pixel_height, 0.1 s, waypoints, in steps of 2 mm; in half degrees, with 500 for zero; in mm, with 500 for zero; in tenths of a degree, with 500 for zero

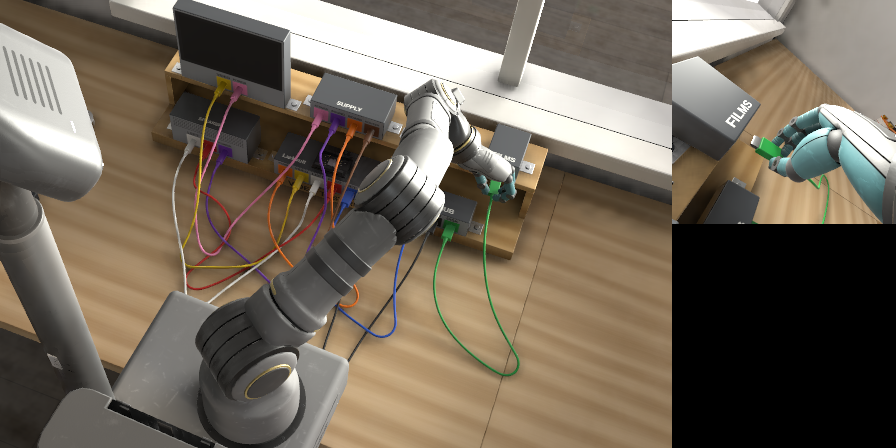R 304 1241 910, 12 99 7, 88 -7 -46, 8, tips 10 31 104, 20 53 105, 5 51 104. Base. Camera 2160, 3 83 56, 100 -4 0

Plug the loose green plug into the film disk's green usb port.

R489195460500501500492t505519492i498488496m500492496 B500500500
